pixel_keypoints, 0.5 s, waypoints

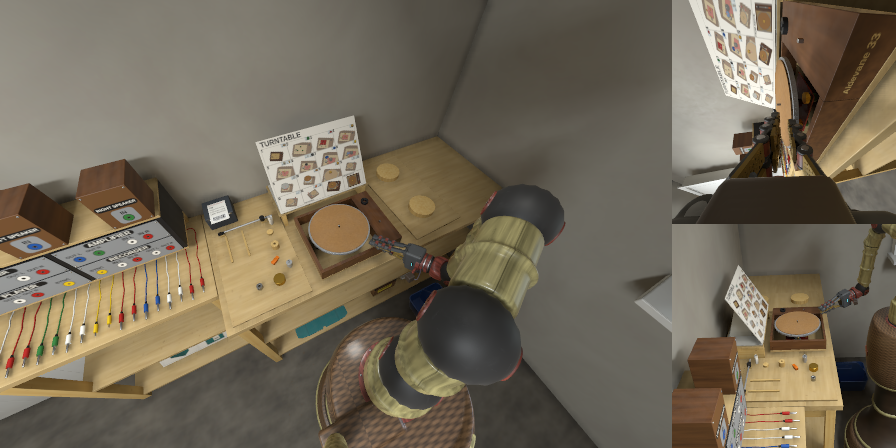R 150 71 914, -81 -32 49, 16 68 72, 12. Base. Camera 900, 0 -60 -80

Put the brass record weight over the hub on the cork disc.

R568536447535513447538531477 B500500500
